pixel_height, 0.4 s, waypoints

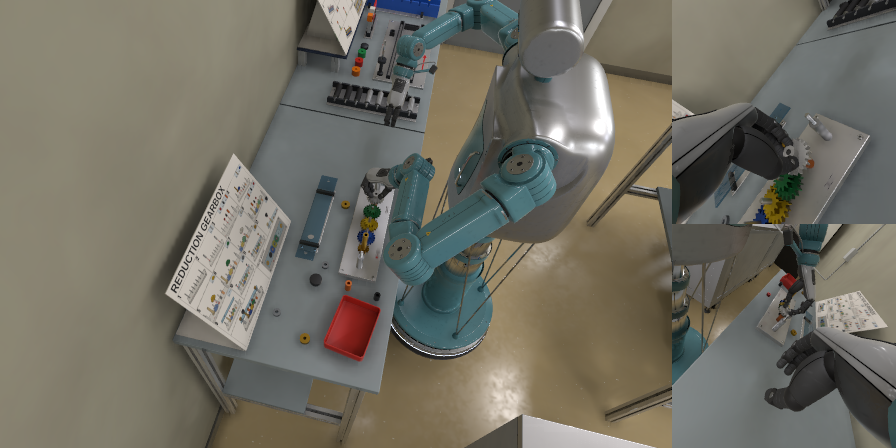R 244 1041 1137, 0 100 0, -40 0 -92, 34, tips 15 22 124, 21 72 126, 4 71 125. L 179 1094 863, 1 100 2, 86 0 -52, 12, tips 15 -35 124, 21 -64 125, 4 -59 125. Base. Camera 1180, 4 82 56, 100 -5 0

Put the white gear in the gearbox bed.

Rt500500500i500500500m500500500 L376195074500501500488t500494498i500504498m500503499
